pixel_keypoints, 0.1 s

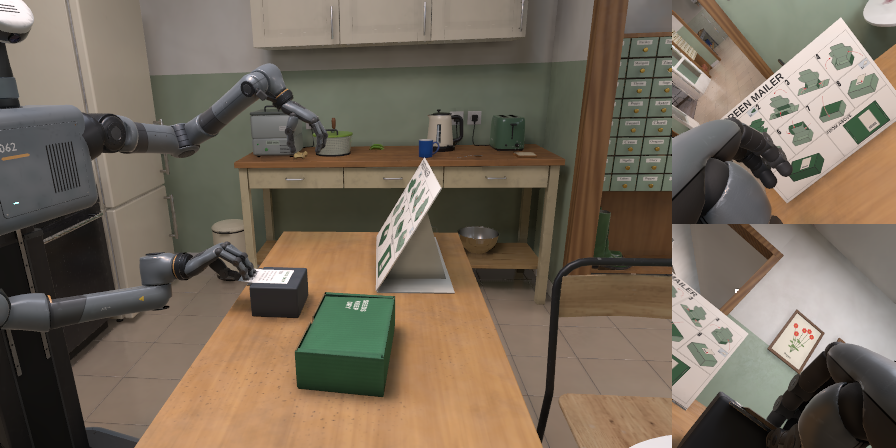R -207 115 1129, 86 51 3, 49 -80 -34, 0, tips 17 37 122, 24 52 125, 6 53 125, -13 51 121. L -87 -220 1384, 3 95 30, -99 0 10, 56, tips 17 -10 123, 27 -83 124, 6 -83 124, -16 -83 121. Base. Camera 522, -3 -95 -30

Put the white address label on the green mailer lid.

R368534500410578501413568501t502510497i499491497m500495497r500498498 L467321500455385500484385500t500500500i500499500m500501500r500500500 B500500500
